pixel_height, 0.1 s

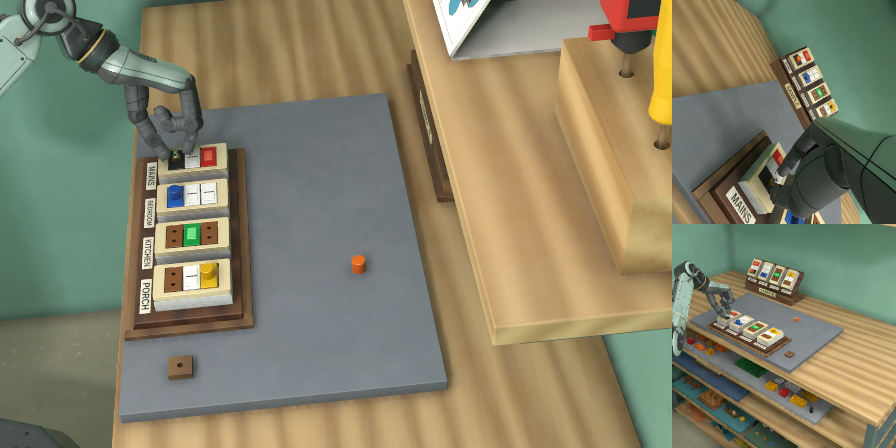R -281 983 1242, 13 93 -35, 96 -3 27, 5, tips 19 39 149, 21 74 150, 8 52 88, -13 49 79. Camera 1071, -3 68 73, 100 5 0

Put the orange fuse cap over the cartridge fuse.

R186143103503491501511t500492500i499508500m500500501r500500501
